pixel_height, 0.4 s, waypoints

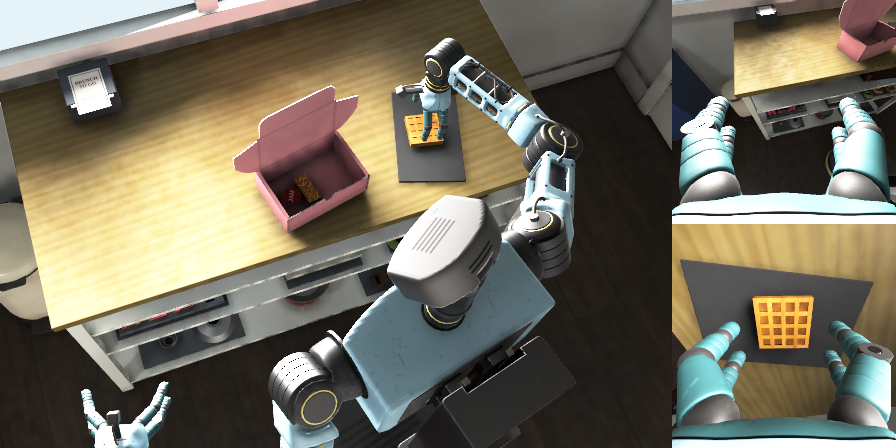R 295 1525 997, 0 100 0, -15 0 99, 92, tips 19 -54 131, 19 54 131, -19 54 131, -19 -54 131. L -301 1369 288, -12 52 85, 99 4 12, 112, tips 19 66 131, 19 -66 131, -19 -66 131, -19 66 131. Base. Camera 1600, 5 91 42, 100 -5 0

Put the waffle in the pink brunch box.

R425123040499500501501t500500500i500500500m500499500r500500500 L125399231500500500500 B500500500
